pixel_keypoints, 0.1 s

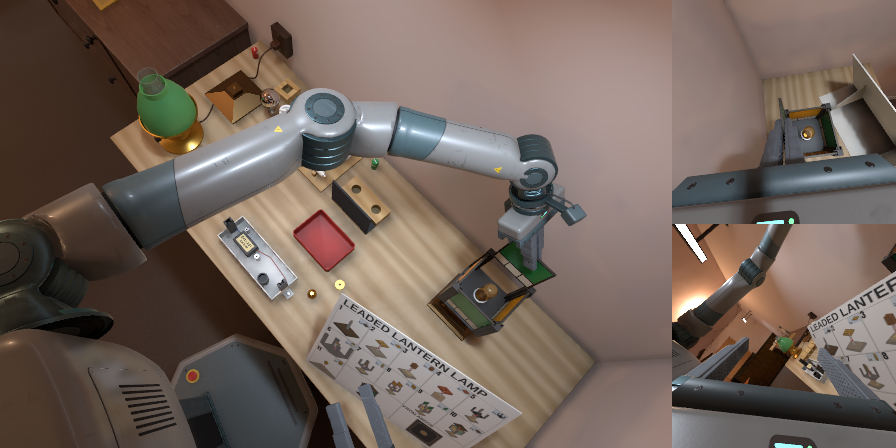R 28 324 771, -34 -90 27, 44 11 89, 128. L 396 75 848, 33 67 67, -74 62 -26, 4. Base. Camera 1927, 3 -35 -94

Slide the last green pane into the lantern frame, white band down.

R538860500496779500529746500 L684504544682564541688556539 B500500500
